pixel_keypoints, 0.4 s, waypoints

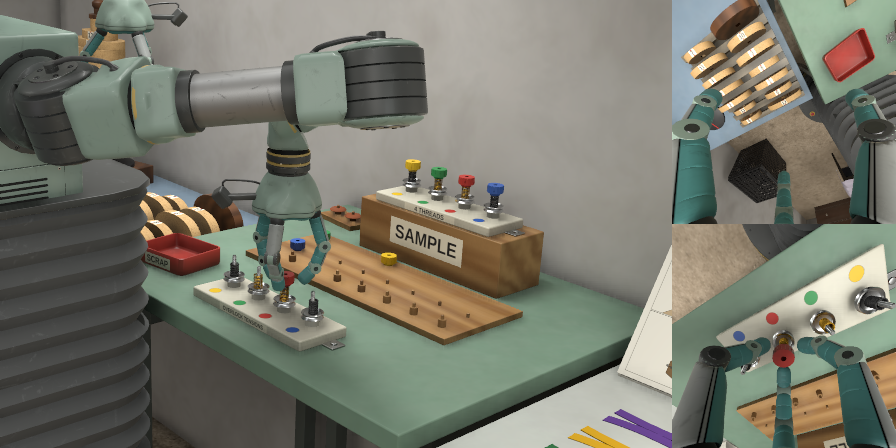R -71 70 1405, -4 95 30, 29 -28 92, 36, tips 0 -26 146, 23 13 147, -23 13 147. L -356 -236 1709, -4 95 30, 67 25 -70, 142, tips 0 82 147, 71 -41 147, -71 -41 147. Base. Camera 559, 4 -95 -30

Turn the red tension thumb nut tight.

R451450500444583501453565499t500500499i500500500m500500500 B500500500
